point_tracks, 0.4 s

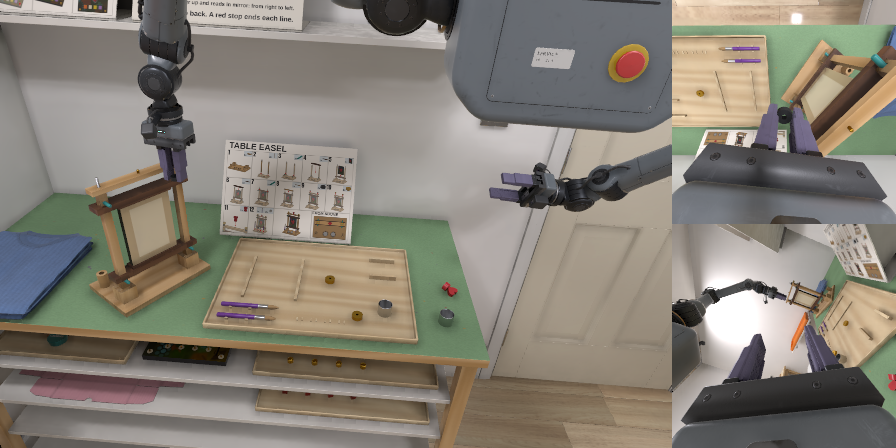R 417 -96 1126, -99 -11 -10, -14 47 87, 56. L -361 -112 997, -5 85 52, -97 -17 18, 20. Base. Camera 1593, 5 -85 -52
0: (544.0, 190.6, 1.138)
1: (506.6, 176.6, 1.093)
2: (492.7, 193.0, 1.159)
10: (166.2, 121.2, 0.935)
11: (166.2, 171.8, 1.001)
12: (182.4, 174.4, 0.994)
base: (0.000, 0.000, 0.000)

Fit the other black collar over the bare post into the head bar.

0: (543.8, 190.6, 1.139)
1: (506.5, 176.7, 1.093)
2: (492.6, 193.0, 1.159)
10: (114.3, 105.7, 0.891)
11: (121.9, 160.3, 0.956)
12: (130.5, 161.4, 0.953)
